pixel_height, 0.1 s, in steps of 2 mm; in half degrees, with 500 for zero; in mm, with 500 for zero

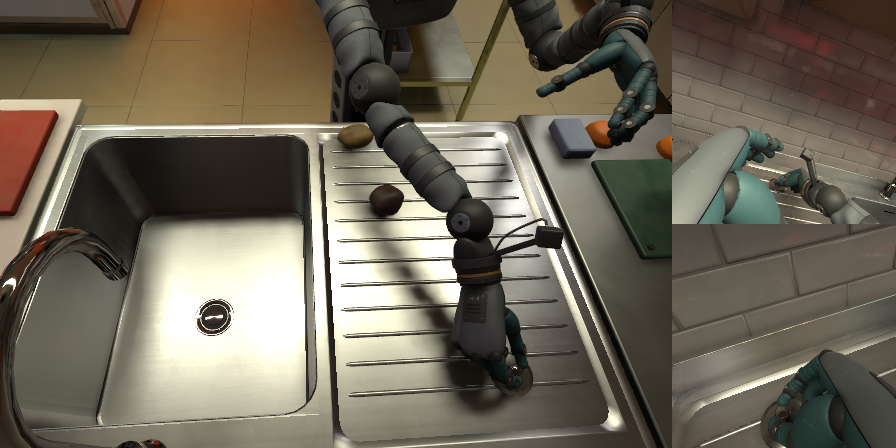R 284 565 121, 62 67 -41, -51 -5 -86, 4, tips 15 34 123, 16 62 124, 6 45 63, -10 41 57, -22 41 52. L 348 352 421, -76 45 -48, -39 29 88, 96, tips 15 12 123, 21 -106 124, 4 -106 125, -13 -107 122, -28 -104 102. Camera 1410, 4 85 53, 100 -5 0

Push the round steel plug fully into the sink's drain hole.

R518367427500500500496t501512496i502488496m500500500r499501499l500501499 L578105529
